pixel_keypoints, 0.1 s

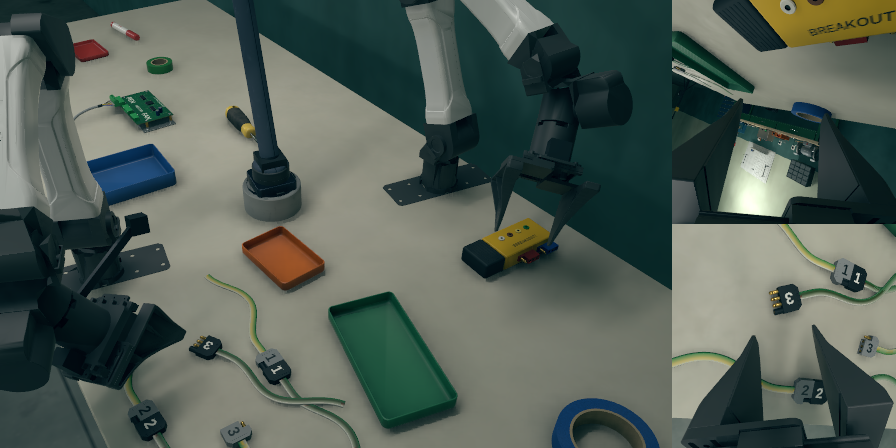R -217 133 800, 51 54 67, 80 -2 -60, 52. L 273 10 922, -27 95 -15, 96 27 -6, 75. Camera 654, 1 -79 -61

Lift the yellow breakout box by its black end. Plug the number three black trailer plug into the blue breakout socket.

R277585500313657501360649523 L705389493714520499649490514
